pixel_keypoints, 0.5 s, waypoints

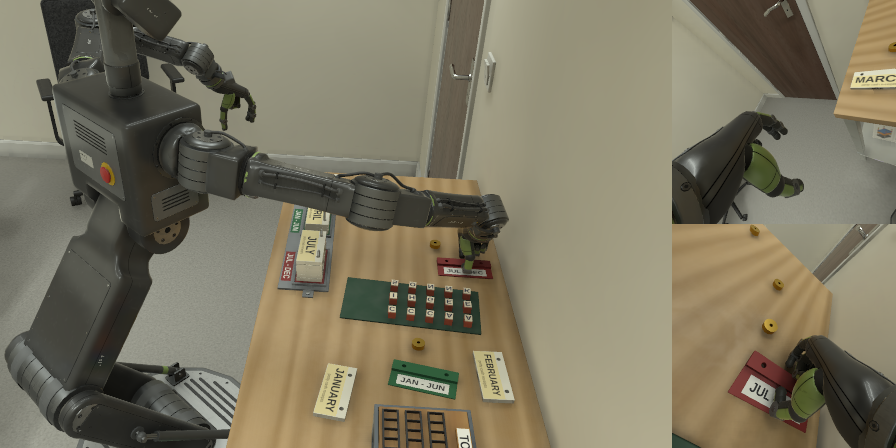R 298 97 1477, -3 87 49, 6 -49 87, 19, tips 17 22 106, 17 70 107, 7 43 74, -10 40 66, -22 39 59. L -274 -285 1755, -4 84 54, -69 37 -63, 73, tips 15 -3 124, 24 -91 125, 7 -91 125, -10 -40 66, -21 -39 60. Base. Camera 880, 3 -83 -55

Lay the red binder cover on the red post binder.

R631495502625568504623556500t500504501i500499501m500501500r499500500l500500500 L399284500388353500414339500t500500500i500500500m500500500r500500500l500500500 B500500500
